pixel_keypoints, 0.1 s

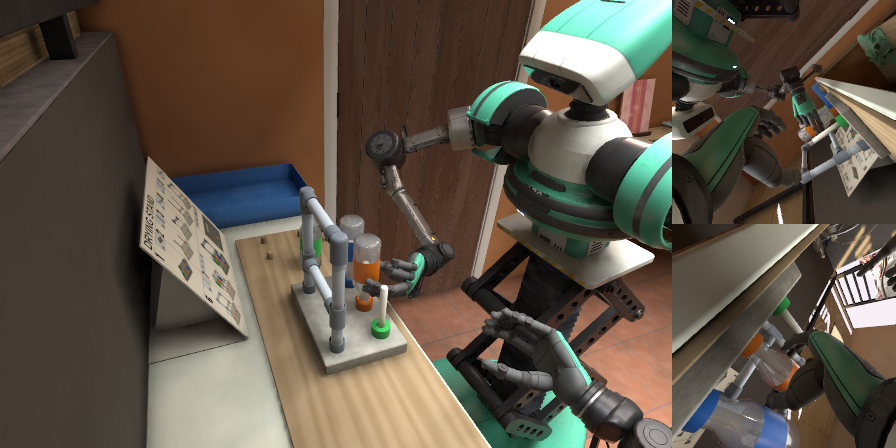R 63 101 841, -95 -22 -24, 11 49 -86, 68, tips 15 5 125, 24 88 125, 7 89 126, -10 41 62, -22 40 56. L 250 197 664, -93 -28 21, -33 46 -82, 68, tips 14 -5 124, 21 -88 125, 4 -88 125, -13 -89 122, -27 -89 109. Camera 639, 1 -86 -51

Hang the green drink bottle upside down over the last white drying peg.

R589588502533552505542593499t500499500i500500500m500500500r500500504l501500502 L731720500652708503653654497t500500500i500501500m500501500r500500500l500498499
